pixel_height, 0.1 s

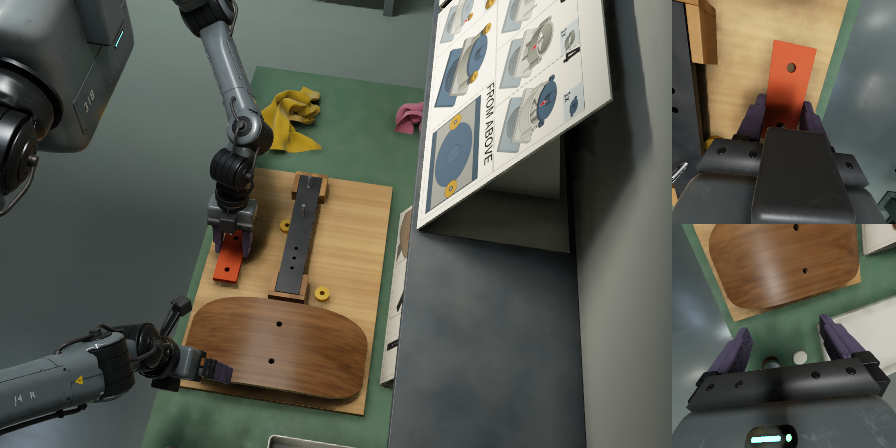R -182 1174 498, 34 91 23, 93 -29 -25, 94. L -162 1306 837, -4 97 -25, -99 0 16, 49. Base. Camera 1349, 4 82 57, 100 -5 0

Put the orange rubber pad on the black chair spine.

R198370174 L231239063503486501494 B500500500
